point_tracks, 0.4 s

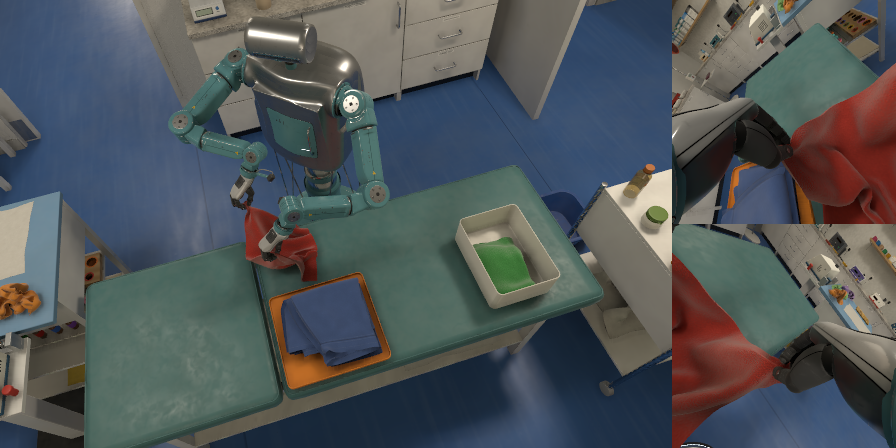R -328 -74 1701, 13 51 85, -82 54 -20, 1, tips 17 44 121, 19 60 125, 4 59 125. L -209 100 1579, 12 50 85, 82 -54 20, 0, tips 12 -43 122, 17 -59 125, 4 -57 124. Base. Camera 2253, -7 -54 -84
0: (236.6, 184.3, 1.599)
1: (249.0, 201.7, 1.703)
2: (244.2, 204.6, 1.699)
3: (0.017, 0.044, 0.121)
4: (0.019, 0.060, 0.125)
5: (0.004, 0.059, 0.125)
10: (265.6, 235.3, 1.476)
11: (276.8, 250.5, 1.581)
12: (271.9, 253.7, 1.577)
13: (0.012, -0.043, 0.122)
14: (0.017, -0.059, 0.125)
15: (0.004, -0.057, 0.124)
base: (0.000, 0.000, 0.000)

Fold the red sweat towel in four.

0: (222.0, 173.3, 1.560)
1: (234.4, 191.7, 1.665)
2: (229.9, 195.0, 1.660)
3: (0.019, 0.064, 0.112)
4: (0.020, 0.039, 0.116)
5: (0.005, 0.050, 0.121)
10: (267.5, 222.6, 1.439)
11: (277.9, 239.0, 1.544)
12: (273.3, 242.8, 1.538)
13: (0.019, -0.067, 0.110)
14: (0.020, -0.038, 0.117)
15: (0.005, -0.048, 0.120)
